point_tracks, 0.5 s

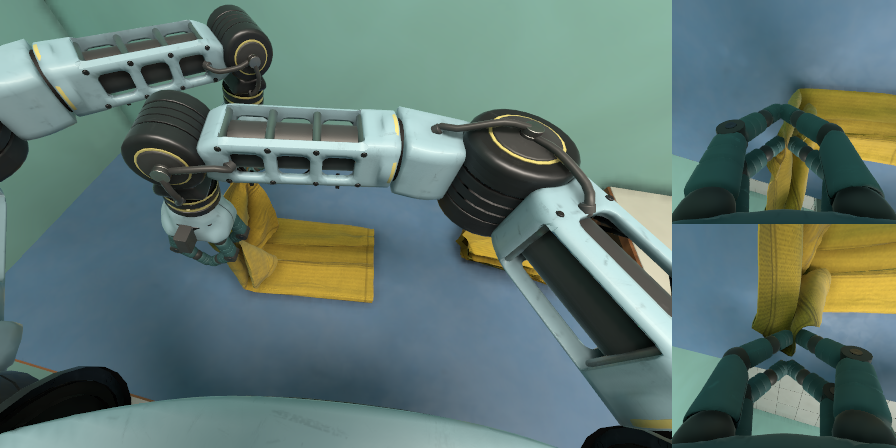R -195 39 444, -21 53 82, 97 19 12, 0, tips 18 2 128, 19 17 129, -19 7 128, -19 -2 128. L -172 -122 555, -21 53 82, 97 19 12, 0, tips 19 1 131, 19 -7 132, -19 -6 128, -19 11 128. Base. Head 6 56. Camera 588, 0 -56 -83
0: (195.8, 203.4, 0.345)
1: (204.6, 246.8, 0.443)
2: (217.7, 249.1, 0.445)
3: (0.018, 0.002, 0.128)
4: (0.019, 0.017, 0.129)
5: (-0.019, 0.007, 0.128)
6: (-0.019, -0.002, 0.128)
10: (243.8, 108.5, 0.456)
11: (252.6, 162.2, 0.556)
12: (242.3, 160.0, 0.554)
13: (0.019, 0.001, 0.131)
14: (0.019, -0.007, 0.132)
15: (-0.019, -0.006, 0.128)
16: (-0.019, 0.011, 0.128)
base: (0.000, 0.000, 0.000)
head: (0.097, 0.978)

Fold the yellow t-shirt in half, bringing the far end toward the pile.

0: (194.3, 202.9, 0.346)
1: (203.4, 246.3, 0.443)
2: (216.5, 248.6, 0.446)
3: (0.018, 0.026, 0.110)
4: (0.019, -0.022, 0.103)
5: (-0.019, -0.029, 0.099)
6: (-0.019, 0.034, 0.096)
10: (242.4, 108.4, 0.456)
11: (251.5, 162.1, 0.556)
12: (241.2, 159.9, 0.554)
13: (0.019, -0.030, 0.107)
14: (0.019, 0.037, 0.092)
15: (-0.019, 0.030, 0.099)
16: (-0.019, -0.025, 0.101)
base: (0.000, -0.001, 0.000)
